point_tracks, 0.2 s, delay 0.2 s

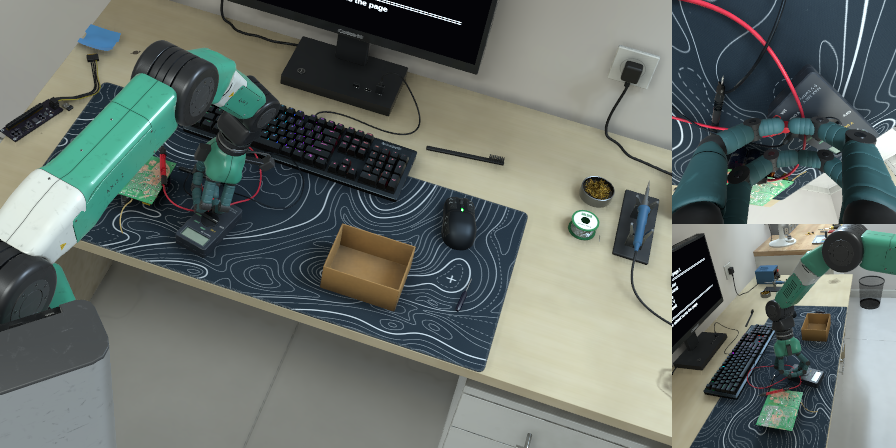R -244 -44 2066, -40 64 66, 16 76 -63, 3, tips 19 -7 131, 18 12 131, -18 20 128, -18 9 128. Camera 1581, 11 -65 -75
0: (224.7, 155.1, 1.987)
1: (202.1, 194.6, 2.073)
2: (203.2, 203.8, 2.059)
3: (0.019, -0.007, 0.131)
4: (0.018, 0.012, 0.131)
5: (-0.018, 0.020, 0.128)
6: (-0.018, 0.009, 0.128)

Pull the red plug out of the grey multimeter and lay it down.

0: (221.8, 156.3, 1.983)
1: (202.5, 195.2, 2.073)
2: (203.4, 203.4, 2.061)
3: (0.019, 0.010, 0.118)
4: (0.018, -0.014, 0.111)
5: (-0.018, 0.027, 0.134)
6: (-0.018, 0.021, 0.109)
